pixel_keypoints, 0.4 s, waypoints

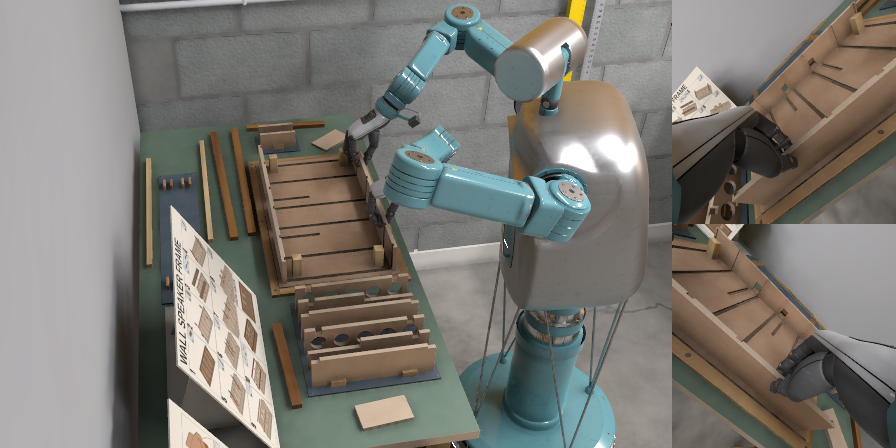R 63 -159 2061, -4 80 60, -98 8 -18, 3, tips 15 38 125, 21 55 126, 4 55 125. L 108 -13 1872, -4 79 61, 98 -8 18, 2, tips 16 -38 124, 22 -55 125, 2 -56 126. Base. Camera 1197, 1 -79 -61

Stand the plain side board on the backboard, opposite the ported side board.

R527344501527406501522407501t507536482i498474487m501489495 L550428501550492501543493501t504466483i497522489m502514493 B500500500
